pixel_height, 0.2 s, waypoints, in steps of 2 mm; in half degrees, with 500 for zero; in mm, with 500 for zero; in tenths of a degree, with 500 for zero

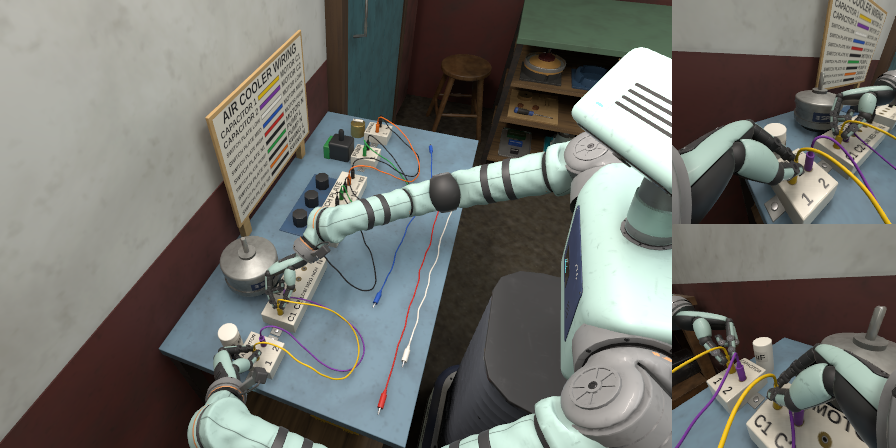R -138 753 460, -6 69 -72, -100 0 9, 0, tips 16 32 104, 15 46 105, 6 37 53. L -181 755 349, 43 69 58, 80 1 -60, 0, tips 19 -30 106, 19 -45 106, 5 -37 55. Base. Camera 1581, -1 74 68, 100 2 0

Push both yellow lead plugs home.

R278305410501500499501t498509496i500493497m500500500 L252353409499500500500t495487496i497512495m500500499 B500500500
